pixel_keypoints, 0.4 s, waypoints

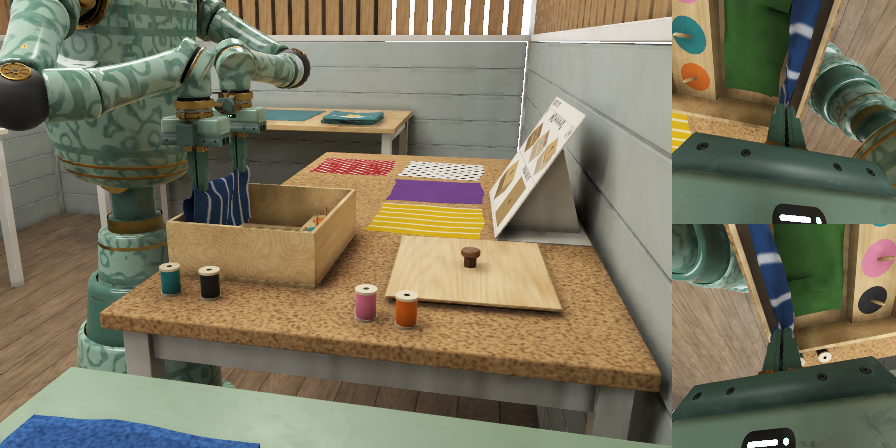R -246 -72 1101, 1 96 29, 97 6 -23, 2. L -201 -120 1266, 0 96 29, -97 -7 24, 2. Base. Camera 1202, 0 -96 -29

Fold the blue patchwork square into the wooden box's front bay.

R359343501358442502371443500 L400328500400414500407414501 B500500500
